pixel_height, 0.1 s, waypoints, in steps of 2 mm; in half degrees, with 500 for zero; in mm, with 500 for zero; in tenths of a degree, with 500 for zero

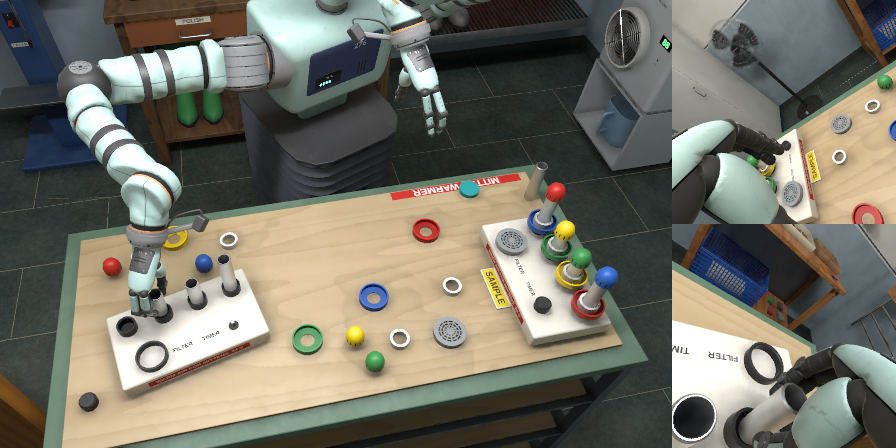R -311 848 501, 0 100 -1, -31 -1 -95, 27, tips 12 19 104, 20 60 105, 6 59 105. L 136 639 744, 0 100 0, -53 0 85, 81, tips 13 10 103, 18 -89 104, 3 -90 105. Base. Camera 1806, 0 79 62, 100 0 0

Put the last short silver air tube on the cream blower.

R154297483501500500499t500500500i500500500m500499500 L415113583500500500500 B500500500
